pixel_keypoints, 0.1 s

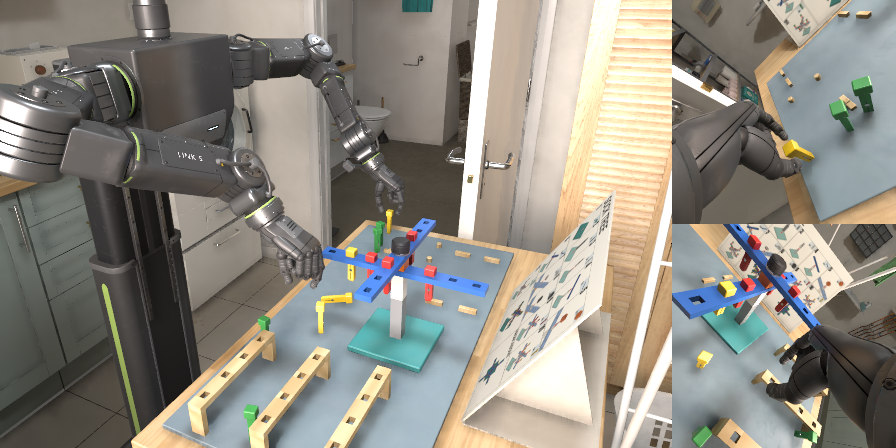R -57 93 879, -1 91 42, 95 14 -28, 18, tips 13 18 104, 13 61 106, 5 36 63, -9 33 56, -18 33 50. L 140 -37 1388, 2 91 42, -91 -16 37, 18, tips 13 -18 104, 13 -61 105, 5 -36 62, -8 -34 56, -18 -33 50. Base. Camera 1476, -2 -90 -43

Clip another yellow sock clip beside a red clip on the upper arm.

R474512571467602563485604571t500500500i500500500m500500500r500500500l500500500 L554412500547477499557479501t500500500i500500500r500500500l500500500 B500500500
